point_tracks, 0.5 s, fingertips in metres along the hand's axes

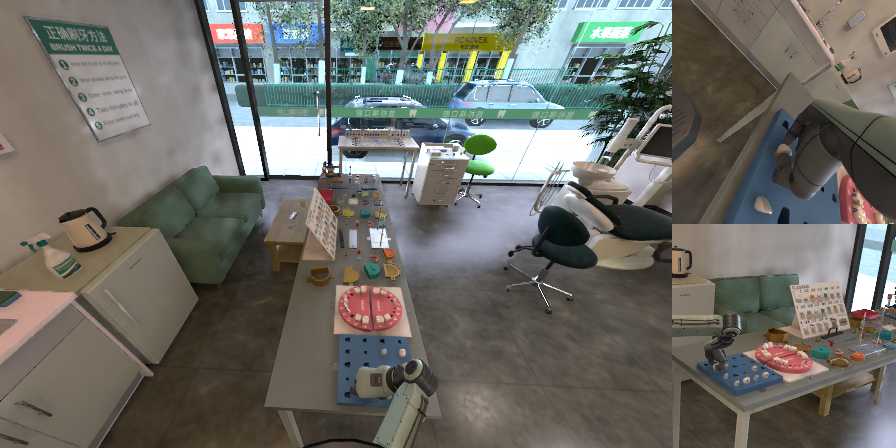R 108 576 786, 2 67 74, -99 -6 8, 3, tips 22 40 127, 24 71 130, 8 53 83, -13 48 74. Base. Head 5 36. Camera 939, 0 -81 -59
0: (369.8, 386.1, 0.697)
1: (370.0, 391.7, 0.785)
2: (363.2, 390.9, 0.787)
3 thumb: (0.022, 0.040, 0.127)
4 index: (0.024, 0.071, 0.130)
5 middle: (0.008, 0.053, 0.083)
6 ring: (-0.013, 0.048, 0.074)
base: (0.000, 0.000, 0.000)
head: (0.085, 0.626)

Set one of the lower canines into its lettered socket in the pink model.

0: (376.4, 363.8, 0.707)
1: (375.4, 372.1, 0.794)
2: (369.6, 370.8, 0.797)
3 thumb: (0.023, 0.047, 0.125)
4 index: (0.026, 0.060, 0.125)
5 middle: (0.008, 0.053, 0.077)
6 ring: (-0.013, 0.049, 0.069)
